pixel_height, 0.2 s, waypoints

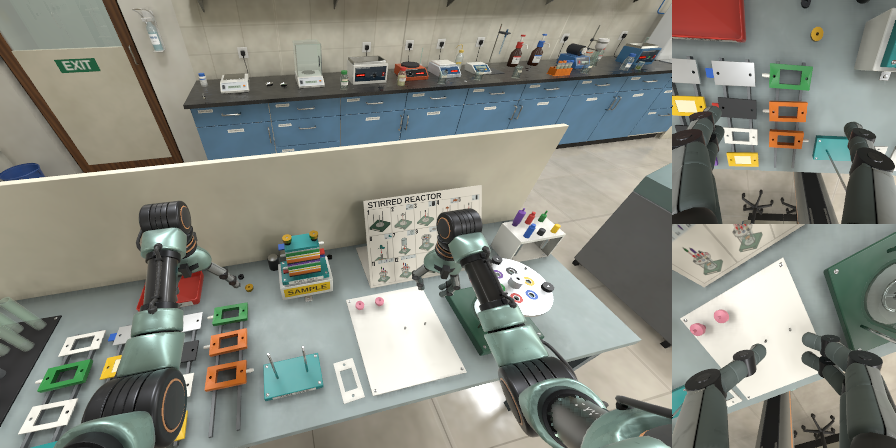R 264 640 442, 0 100 1, 98 1 -19, 38, tips 0 -28 146, 12 27 146, -12 27 147. L -332 592 405, 0 100 0, 98 0 21, 126, tips 0 75 145, 12 -74 147, -12 -74 147. Base. Head -12 42. Camera 795, 0 67 74, 100 0 0

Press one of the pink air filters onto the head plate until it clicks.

R410288123499501497501t500499500i500500500m500500500 L204288202500500500500 B500500500
